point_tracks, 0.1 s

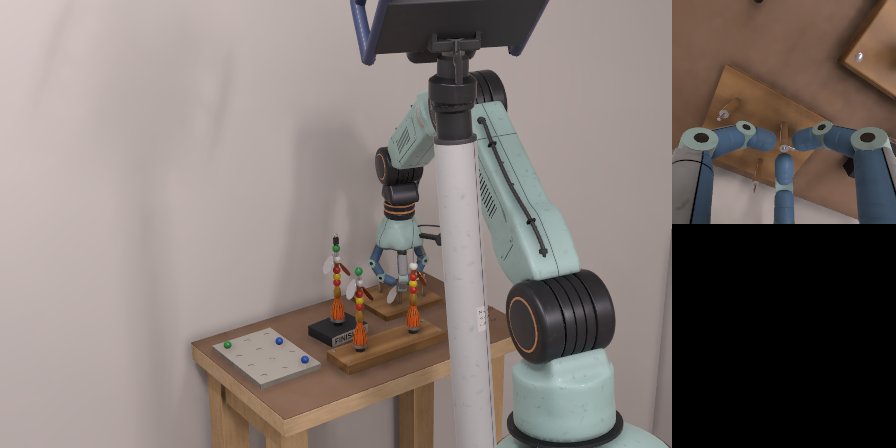R 125 122 2126, 3 93 36, -83 22 -51, 17, tips 0 -17 132, 15 8 132, -14 8 132. Base. Camera 937, -2 -93 -36
0: (398.5, 228.4, 2.083)
1: (406.5, 283.1, 2.136)
2: (391.1, 287.9, 2.117)
3: (0.000, -0.017, 0.132)
4: (0.015, 0.008, 0.132)
5: (-0.014, 0.008, 0.132)
base: (0.000, 0.000, 0.000)

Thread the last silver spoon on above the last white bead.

0: (398.6, 230.2, 2.084)
1: (406.7, 284.8, 2.137)
2: (391.0, 289.7, 2.117)
3: (0.000, -0.016, 0.132)
4: (0.015, 0.009, 0.133)
5: (-0.014, 0.008, 0.133)
